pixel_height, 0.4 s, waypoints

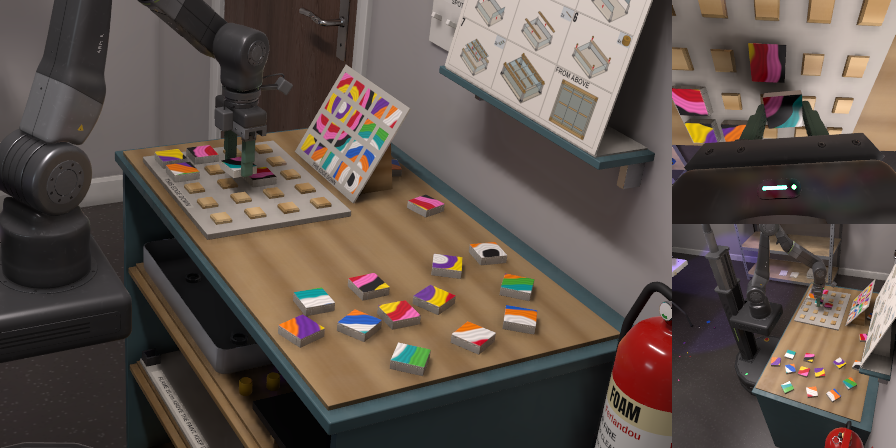R -119 831 1871, 0 100 0, 57 0 -82, 49. Base. Camera 905, 3 45 89, 100 -7 0

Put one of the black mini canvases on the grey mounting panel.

R227162066500515500491 B501500500
